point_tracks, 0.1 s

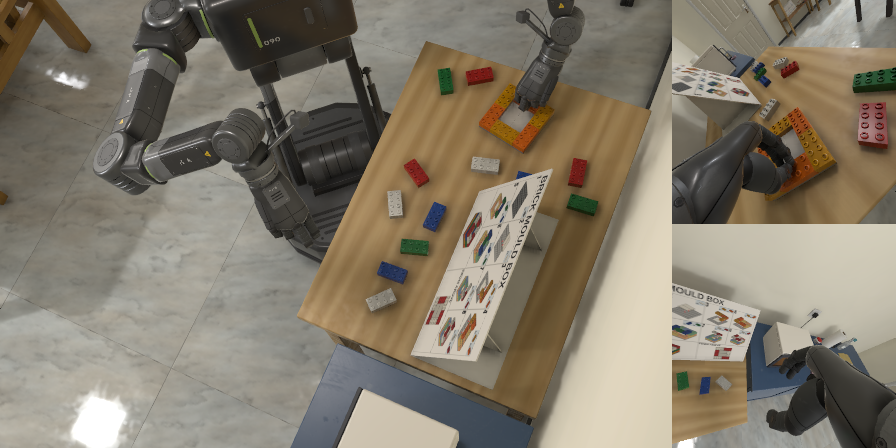R -65 -5 1465, 14 33 93, 51 78 -36, 54, tips 15 12 124, 23 81 125, 6 81 125, -10 40 66, -22 39 59. L 457 -296 1921, 16 32 93, 61 -77 16, 0, tips 15 -44 122, 23 -51 123, 6 -51 123, -10 -41 57, -22 -41 52. Base. Camera 1801, -15 -33 -93
0: (285.9, 196.1, 1.354)
1: (289.3, 204.4, 1.479)
2: (309.4, 236.4, 1.452)
3: (0.015, 0.012, 0.124)
4: (0.023, 0.081, 0.125)
5: (0.006, 0.081, 0.125)
6: (-0.010, 0.040, 0.066)
7: (-0.022, 0.039, 0.059)
10: (530.6, 73.8, 1.809)
11: (529.4, 95.6, 1.923)
12: (524.6, 101.9, 1.919)
13: (0.015, -0.044, 0.122)
14: (0.023, -0.051, 0.123)
15: (0.006, -0.051, 0.123)
16: (-0.010, -0.041, 0.057)
17: (-0.022, -0.041, 0.052)
base: (0.000, 0.000, 0.000)

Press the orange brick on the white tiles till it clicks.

0: (286.1, 196.2, 1.354)
1: (289.5, 204.5, 1.479)
2: (309.6, 236.4, 1.452)
4: (0.024, 0.082, 0.125)
7: (-0.022, 0.040, 0.059)
10: (530.5, 73.8, 1.810)
11: (529.4, 95.5, 1.924)
12: (524.5, 101.8, 1.921)
13: (0.017, -0.055, 0.117)
14: (0.022, -0.049, 0.123)
15: (0.005, -0.047, 0.121)
16: (-0.011, -0.043, 0.056)
17: (-0.021, -0.041, 0.051)
